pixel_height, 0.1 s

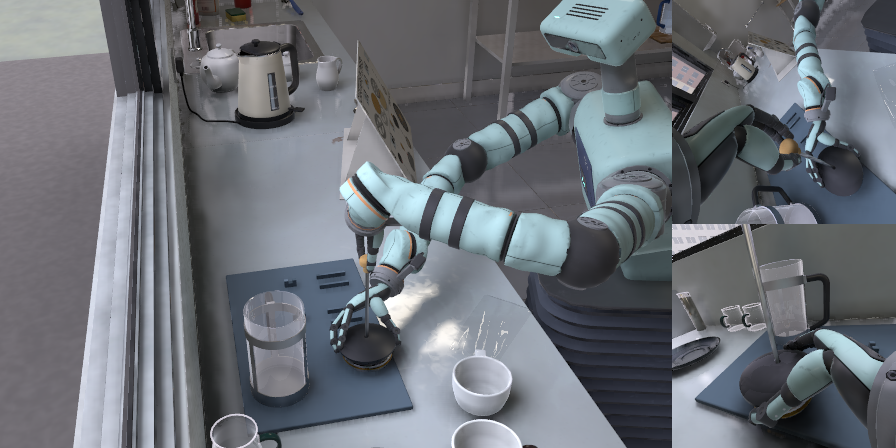R 36 848 987, 9 55 -83, -98 -8 -16, 81, tips 14 -13 101, 18 88 105, 4 90 104. L 39 673 989, 0 100 0, 14 0 -99, 19, tips 13 -24 104, 20 -55 105, 5 -56 105. Base. Camera 889, -1 52 85, 100 2 0

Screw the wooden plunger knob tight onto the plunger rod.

R366344039500500500495t499502501i498496501m500496500 L367259216500498500486t500498500i500501500m500501500 B500500500
